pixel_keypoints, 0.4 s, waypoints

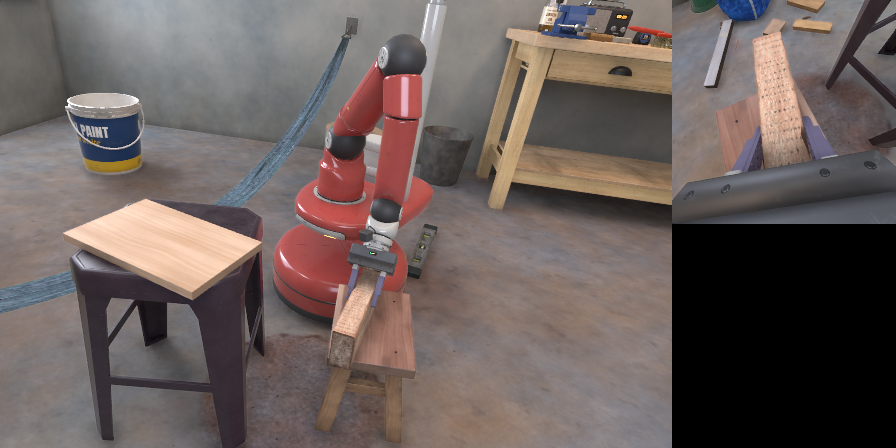R 61 175 981, -28 93 -22, -94 -23 23, 49. Camera 935, 10 -88 -47

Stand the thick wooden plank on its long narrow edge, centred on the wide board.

R540522486539600487514590485
